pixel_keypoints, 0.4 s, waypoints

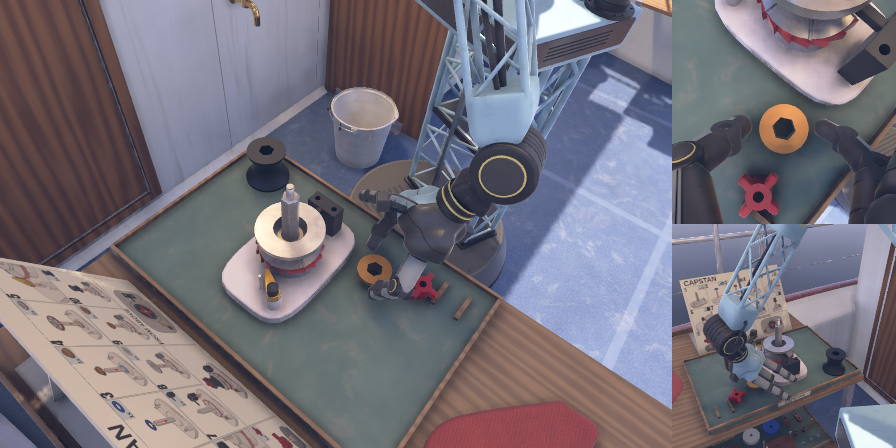R 68 66 775, -52 51 68, 2 -79 61, 70, tips 0 -48 175, 30 125 157, 0 45 178, -30 125 157. Camera 699, 7 -61 -79

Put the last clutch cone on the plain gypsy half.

R587507508540595509539530505t500500500i500500500m500500500r500500500
